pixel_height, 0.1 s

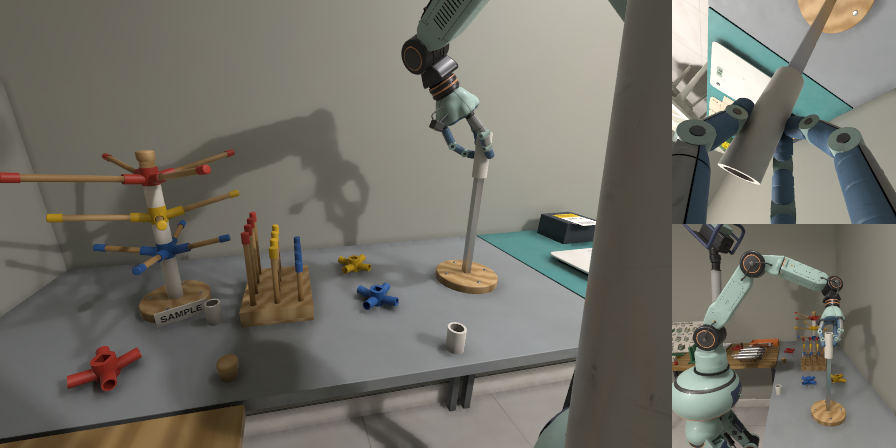R 328 73 722, 55 83 1, -18 10 98, 20, tips 0 -37 153, 7 4 146, -7 3 146. Base. Camera 401, -1 33 95, 100 2 0

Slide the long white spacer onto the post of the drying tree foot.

R473166290500500500485t500514497i494489494m505492496 B500500500
